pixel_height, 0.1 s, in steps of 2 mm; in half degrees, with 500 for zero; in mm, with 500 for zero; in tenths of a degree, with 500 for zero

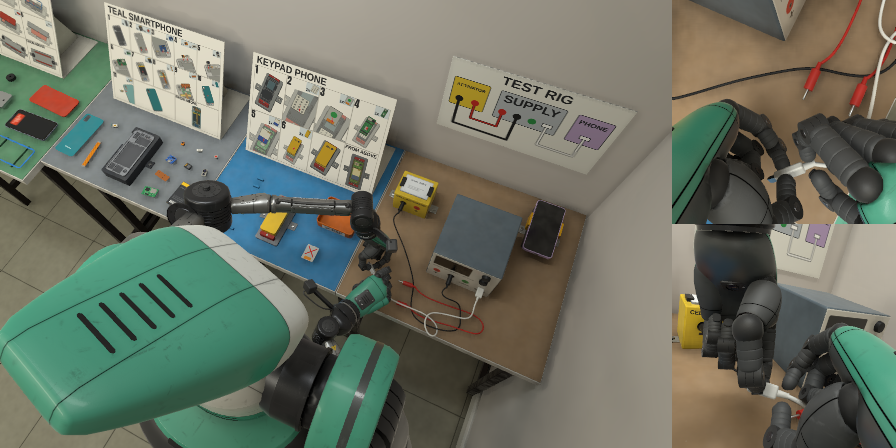R 59 1119 410, 23 75 61, 81 -50 31, 4, tips 18 33 106, 18 61 108, 6 44 74, -10 40 66, -21 39 60. L 42 1120 429, -35 82 -45, -75 -53 -39, 0, tips 18 -36 106, 20 -53 108, 6 -45 63, -10 -43 56, -22 -42 51. Base. Camera 1988, -3 89 45, 100 4 0

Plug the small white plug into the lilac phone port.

R375274435500500500497t500501500i500495500m500500501r500500500l501500500 L368268434t501495498i500506496m500501501r500500499l501501500 B500500500
